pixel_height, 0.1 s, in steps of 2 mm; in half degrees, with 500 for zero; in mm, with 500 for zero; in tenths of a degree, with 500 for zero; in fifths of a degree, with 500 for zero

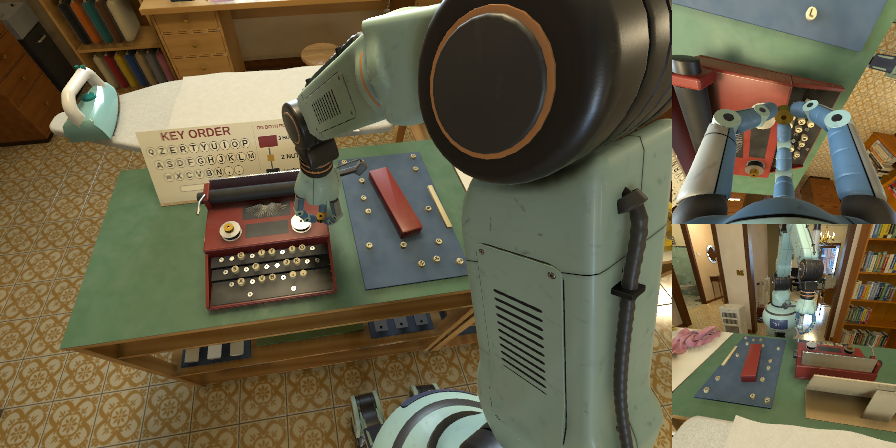R -33 549 392, 1 100 -1, -16 0 -99, 18, tips 0 -17 146, 15 9 147, -15 9 147. Base. Head -8 56. Camera 1515, 0 83 56, 100 0 0

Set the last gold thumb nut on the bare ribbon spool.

R306210483501470501484t500501500i498499499m503499499 B500500500 E500499
